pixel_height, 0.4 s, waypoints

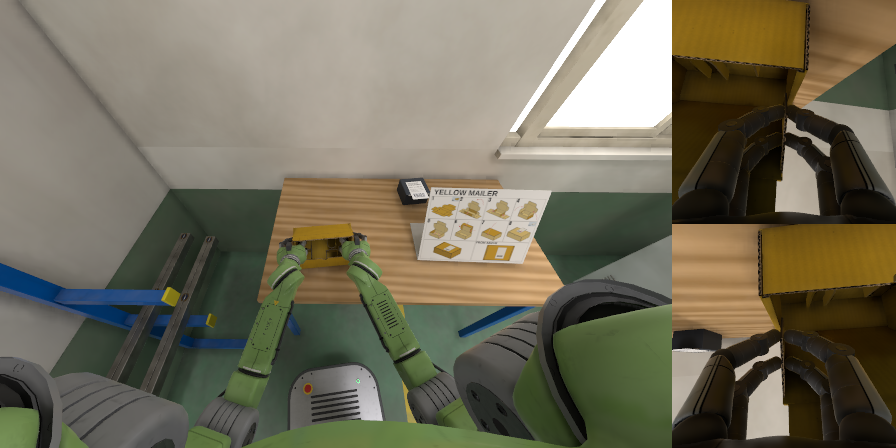R 57 703 461, -7 58 81, -100 -4 -6, 2, tips 18 -10 145, 18 8 144, -18 8 144, -18 -10 145. L -152 702 441, -9 58 81, -99 6 -15, 0, tips 19 8 145, 18 -5 144, -18 -7 145, -18 6 145. Base. Head -7 53. Camera 822, 0 80 60, 100 0 0

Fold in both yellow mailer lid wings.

R350238119500501501520t500488502i500510503m500509501r500489502 L294243119500500500500t500476486i500531479m500533478r500467477 B500500500
